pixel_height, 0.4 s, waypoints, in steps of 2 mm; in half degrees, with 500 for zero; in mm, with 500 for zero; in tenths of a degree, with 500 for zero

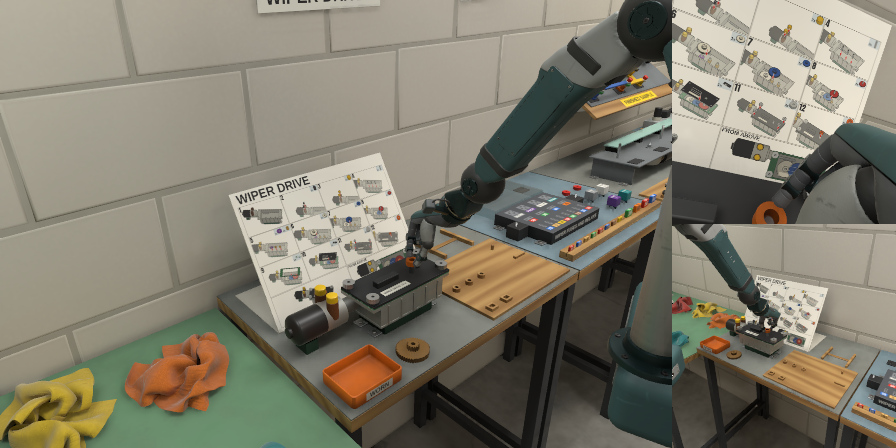R 141 499 914, -29 95 -9, -27 1 96, 11, tips 15 29 124, 15 64 125, 7 45 62. Base. Camera 1472, -2 41 91, 100 4 0

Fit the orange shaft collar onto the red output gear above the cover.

R413260482500500500489t501511498i502489497m500500500 B500500500
